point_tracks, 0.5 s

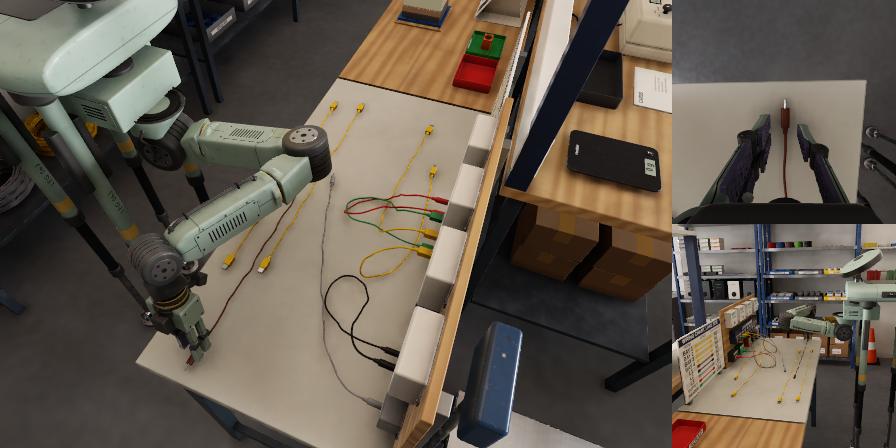R -296 247 848, 2 77 64, -92 -24 32, 34. Base. Camera 1664, 0 -61 -79
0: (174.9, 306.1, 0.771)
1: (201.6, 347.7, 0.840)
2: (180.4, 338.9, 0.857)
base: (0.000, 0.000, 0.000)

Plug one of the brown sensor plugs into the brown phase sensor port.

0: (178.5, 311.4, 0.788)
1: (201.7, 350.7, 0.859)
2: (186.0, 344.1, 0.872)
